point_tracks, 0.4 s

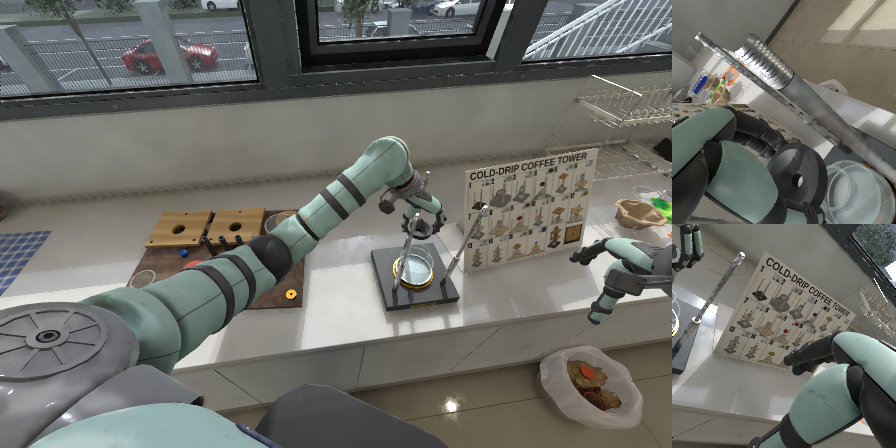R 359 87 368, 2 68 74, 38 -69 62, 81, tips 13 -10 103, 18 89 104, 3 90 105. L 193 10 596, 2 68 73, -100 -3 5, 51, tips 14 -7 105, 18 -71 105, 3 -71 105. Base. Head 22 45. Camera 1455, -2 -68 -74
0: (663.2, 228.3, 0.280)
1: (595.0, 316.1, 0.337)
2: (578.7, 256.9, 0.400)
3: (0.013, -0.010, 0.103)
4: (0.018, 0.089, 0.104)
5: (0.003, 0.090, 0.105)
10: (432.2, 186.9, 0.508)
11: (403.3, 227.0, 0.598)
12: (434.4, 228.0, 0.594)
13: (0.014, -0.007, 0.105)
14: (0.018, -0.071, 0.105)
15: (0.003, -0.071, 0.105)
base: (0.000, 0.000, 0.000)
head: (0.386, 0.781)

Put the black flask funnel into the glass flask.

0: (663.4, 228.4, 0.280)
1: (595.2, 316.2, 0.337)
2: (578.9, 257.0, 0.400)
10: (443.1, 185.9, 0.510)
11: (415.7, 224.6, 0.603)
12: (440.8, 228.2, 0.594)
13: (0.014, -0.031, 0.101)
14: (0.018, -0.056, 0.104)
15: (0.003, -0.062, 0.104)
